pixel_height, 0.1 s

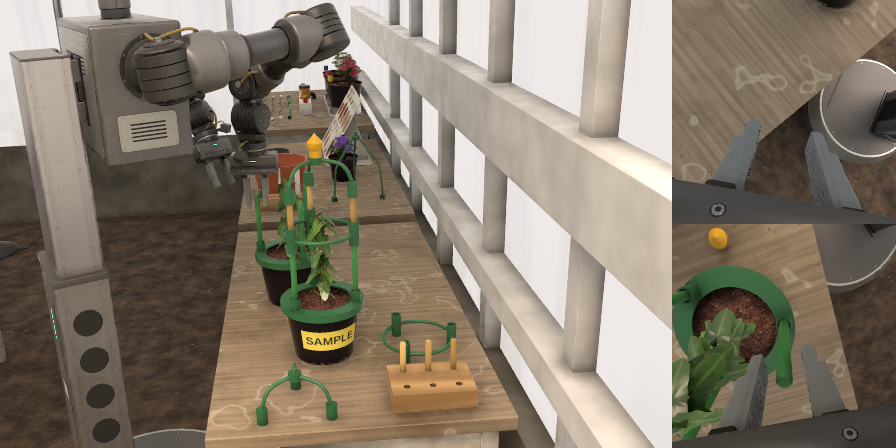R -214 544 1708, 0 100 0, -100 0 3, 30. L -345 584 2030, 34 87 -37, -73 0 -68, 40. Base. Camera 805, -1 34 94, 100 4 0

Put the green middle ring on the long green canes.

R255189289500500500500 L223181221500500500500
